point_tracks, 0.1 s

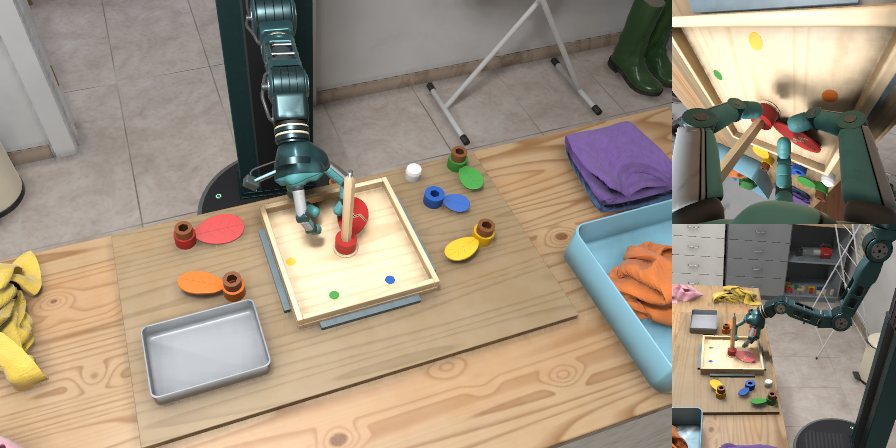R -26 -12 1146, 32 80 51, 24 -59 77, 38, tips 0 -36 146, 12 7 136, -28 16 147. Camera 966, 3 -62 -78
0: (297.8, 160.8, 1.084)
1: (316.6, 225.8, 1.123)
2: (324.7, 207.3, 1.168)
3: (0.000, -0.036, 0.146)
4: (0.012, 0.007, 0.136)
5: (-0.028, 0.016, 0.147)

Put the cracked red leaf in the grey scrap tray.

0: (297.8, 160.9, 1.084)
1: (316.1, 227.1, 1.121)
2: (325.2, 206.2, 1.171)
3: (0.000, -0.037, 0.147)
4: (0.012, 0.007, 0.137)
5: (-0.038, 0.022, 0.151)
